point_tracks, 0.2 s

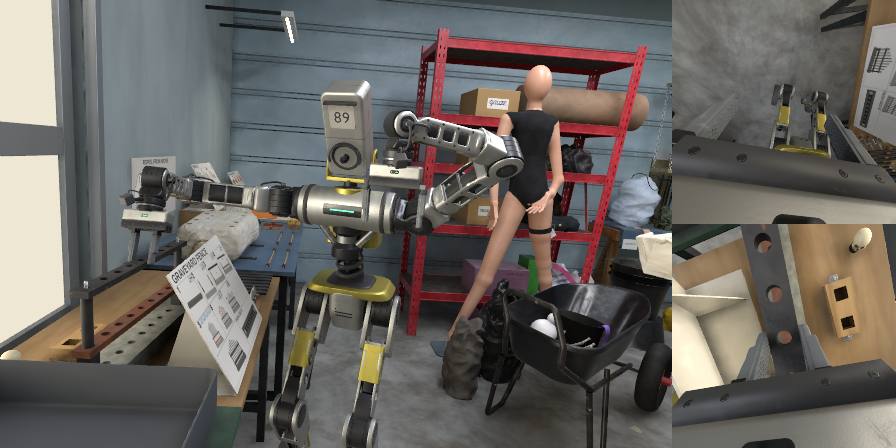R -485 87 1046, -9 98 -17, -100 -8 3, 38. L 126 -11 944, -7 98 17, -95 -12 28, 110. Base. Camera 541, 7 -98 -17
0: (148.7, 211.0, 1.067)
1: (152.1, 258.9, 1.045)
2: (129.4, 256.9, 1.047)
10: (395.9, 164.6, 0.923)
11: (362.8, 215.0, 0.962)
12: (420.0, 221.6, 0.926)
base: (0.000, 0.000, 0.000)

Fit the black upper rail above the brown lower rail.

0: (148.7, 211.3, 1.067)
1: (156.0, 259.6, 1.045)
2: (125.5, 256.9, 1.047)
